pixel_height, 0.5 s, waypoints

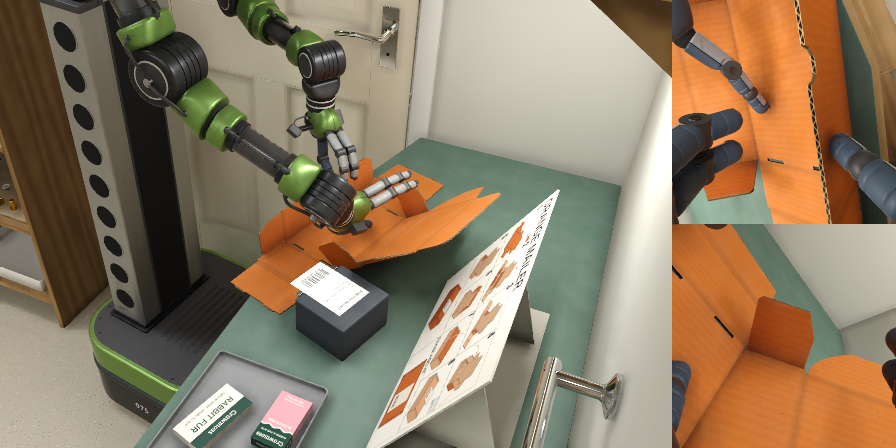R 117 829 1106, 67 31 67, 51 -85 -12, 126, tips 0 -73 147, 12 74 147, -12 74 147. L 27 823 1190, 31 78 -54, -40 63 67, 57, tips 0 39 145, 12 -35 147, -12 -35 146. Base. Camera 908, 1 62 78, 100 -2 0

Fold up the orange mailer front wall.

R382207066498500499500t500469480i500500500m500500500 L355184081500500500491t500491500i500500500m500500500 B500500500
